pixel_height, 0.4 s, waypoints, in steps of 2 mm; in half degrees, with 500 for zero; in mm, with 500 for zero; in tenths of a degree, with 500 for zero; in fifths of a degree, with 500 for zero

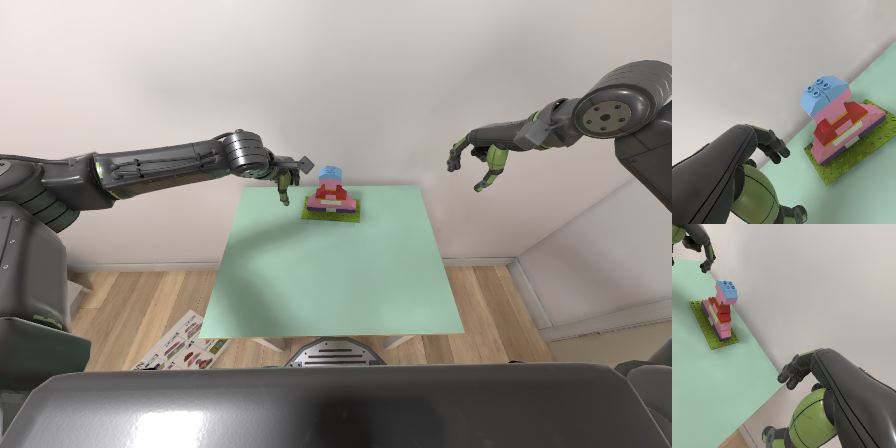R 278 330 356, 0 100 -1, -43 1 90, 54, tips 15 13 124, 24 81 125, 6 81 125, -10 41 66, -21 39 60. L -126 451 425, 1 100 -1, -15 -1 -99, 60, tips 15 -9 124, 24 -84 125, 6 -84 126, -10 -41 66, -22 -39 60. Base. Head -1 55. Camera 1343, 0 82 57, 100 0 0

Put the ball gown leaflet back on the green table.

R466174506500500500501t500500500i500500500m500500500r500500500l500500500 L292201423500500500499t500500500i500500500r500500499l500500500 B500500500 E499499
